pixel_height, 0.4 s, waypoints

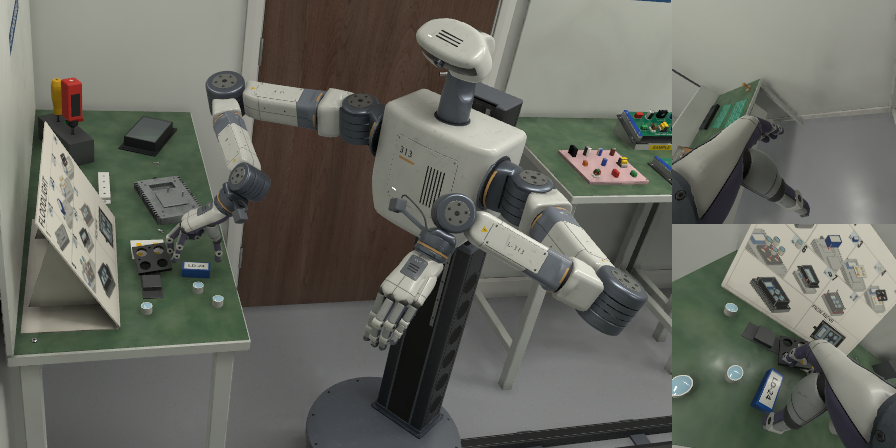R -167 1080 1514, -1 100 0, -99 -1 -11, 83, tips 15 -2 124, 24 95 127, 6 96 125, -10 40 66, -21 39 59. L 225 885 1109, 0 100 0, 64 0 77, 96, tips 15 12 123, 21 -106 124, 4 -106 125, -13 -107 122, -28 -104 102. Base. Camera 1130, 8 53 84, 99 -14 0

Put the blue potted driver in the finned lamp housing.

R195264026500500500495t500500500i500503499m500500500r500500500l500500501 L390321246 B500500500
